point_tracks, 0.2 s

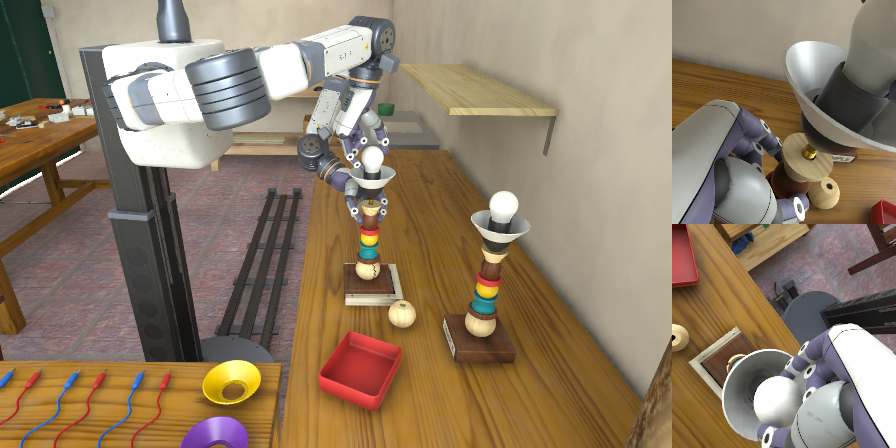R 72 -136 877, 47 71 52, -83 56 -1, 25, tips 15 19 124, 15 73 126, 7 45 63, -10 42 56, -22 41 52. L 74 -14 947, 14 87 -47, -98 7 -16, 18, tips 15 -24 124, 16 -68 125, 7 -45 63, -10 -43 56, -22 -41 51. Base. Camera 588, 1 -89 -45
0: (343.2, 105.4, 0.814)
1: (379.7, 149.8, 0.877)
2: (361.3, 162.1, 0.877)
3: (0.015, 0.019, 0.124)
4: (0.015, 0.073, 0.126)
5: (0.007, 0.045, 0.063)
6: (-0.010, 0.042, 0.056)
7: (-0.022, 0.041, 0.052)
10: (359.9, 171.6, 1.003)
11: (360.6, 217.1, 0.944)
12: (377.3, 215.9, 0.950)
13: (0.015, -0.024, 0.124)
14: (0.016, -0.068, 0.125)
15: (0.007, -0.045, 0.063)
16: (-0.010, -0.043, 0.056)
17: (-0.022, -0.041, 0.051)
base: (0.000, 0.000, 0.000)

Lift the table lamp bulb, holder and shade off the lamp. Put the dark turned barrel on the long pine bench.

0: (337.3, 104.6, 0.810)
1: (372.9, 152.9, 0.863)
2: (360.0, 160.6, 0.867)
3: (0.016, 0.033, 0.121)
4: (0.017, 0.058, 0.122)
6: (-0.010, 0.042, 0.057)
7: (-0.021, 0.041, 0.052)
10: (359.8, 171.5, 1.003)
11: (363.9, 216.7, 0.945)
12: (373.9, 216.0, 0.949)
13: (0.017, -0.038, 0.121)
14: (0.017, -0.055, 0.121)
17: (-0.021, -0.041, 0.052)
